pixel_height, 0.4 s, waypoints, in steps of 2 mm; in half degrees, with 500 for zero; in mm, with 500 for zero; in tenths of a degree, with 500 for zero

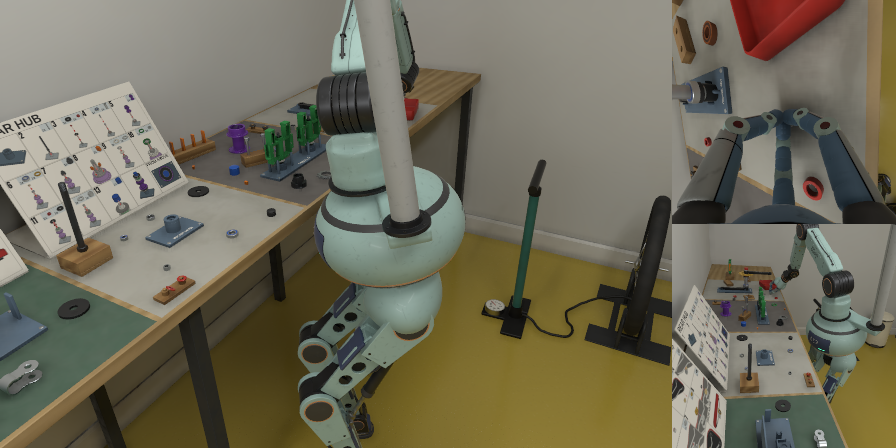R 127 606 1703, -20 76 62, 23 65 -72, 0, tips 0 -9 146, 7 2 147, -6 2 146. Base. Camera 1428, -2 50 87, 100 4 0

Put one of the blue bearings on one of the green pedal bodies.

R383121414500500500500t500504499i496497498m504498498 B500500500
